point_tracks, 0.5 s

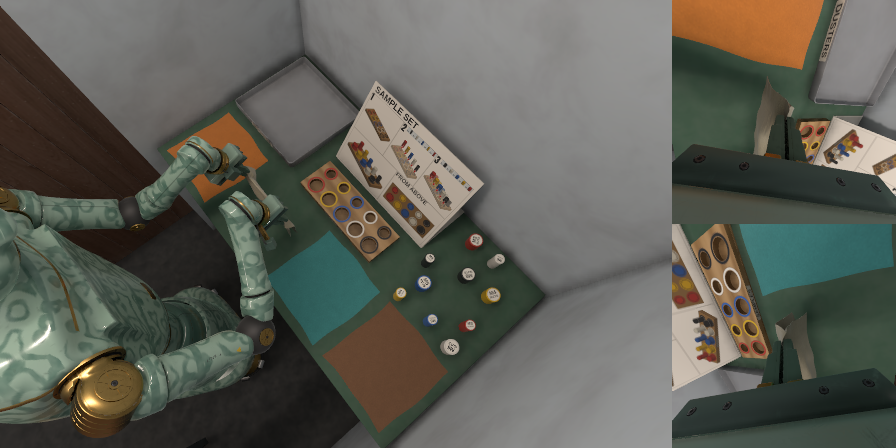R -151 -12 1083, 34 8 94, -72 67 20, 2. L -269 -155 1134, 32 5 95, 72 -67 -20, 2. Base. Camera 1164, -1 -34 -94
0: (258.6, 214.2, 0.970)
1: (283.8, 216.0, 1.081)
2: (278.4, 221.2, 1.085)
10: (218.4, 161.9, 1.021)
11: (245.6, 167.6, 1.132)
12: (240.6, 172.8, 1.137)
base: (0.000, 0.000, 0.000)

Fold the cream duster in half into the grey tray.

0: (258.5, 214.2, 0.970)
1: (283.9, 215.9, 1.080)
2: (278.2, 221.4, 1.085)
10: (218.3, 161.9, 1.021)
11: (245.5, 167.7, 1.132)
12: (240.7, 172.6, 1.137)
